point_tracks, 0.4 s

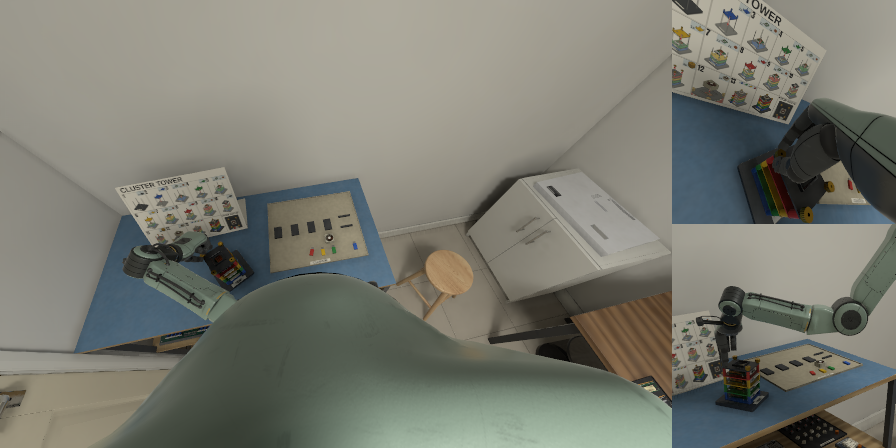R -510 116 851, -2 53 85, 15 -84 53, 4, tips 19 40 148, 21 71 150, 8 55 75, -14 51 67. Base. Camera 941, 0 -53 -85
0: (183.1, 238.6, 0.749)
1: (199.2, 256.4, 0.844)
2: (202.1, 250.7, 0.857)
3: (0.019, 0.040, 0.148)
4: (0.021, 0.071, 0.150)
5: (0.008, 0.055, 0.075)
6: (-0.014, 0.051, 0.067)
base: (0.000, 0.000, 0.000)

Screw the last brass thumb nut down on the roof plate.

0: (182.3, 238.6, 0.748)
1: (198.4, 255.6, 0.845)
2: (202.2, 251.2, 0.855)
3: (0.019, 0.042, 0.148)
4: (0.021, 0.069, 0.150)
6: (-0.014, 0.052, 0.067)
